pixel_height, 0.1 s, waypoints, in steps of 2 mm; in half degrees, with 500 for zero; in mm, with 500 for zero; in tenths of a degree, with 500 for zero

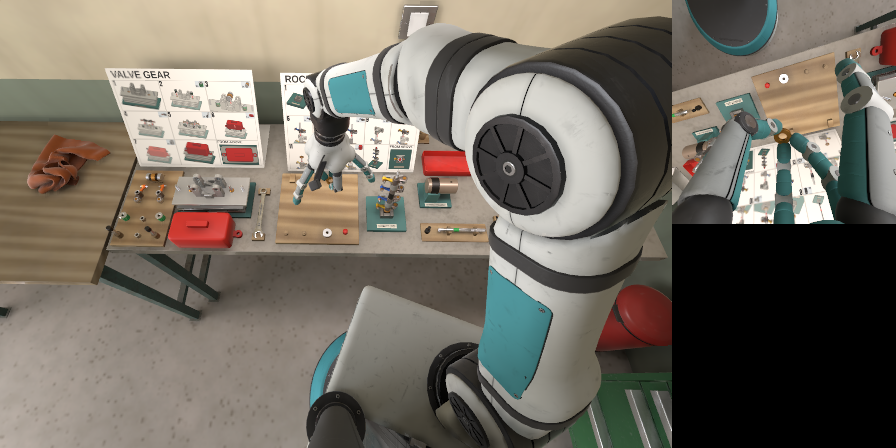R -13 627 423, -1 100 0, -33 0 94, 17, tips 0 -17 145, 90 -29 145, 9 12 146, -10 13 145, -92 -30 144. Base. Camera 1705, 0 90 44, 100 0 0

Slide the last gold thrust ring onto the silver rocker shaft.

R375168541500508499486t500507496i499501501m496495497r503496497l503501501 B500500500
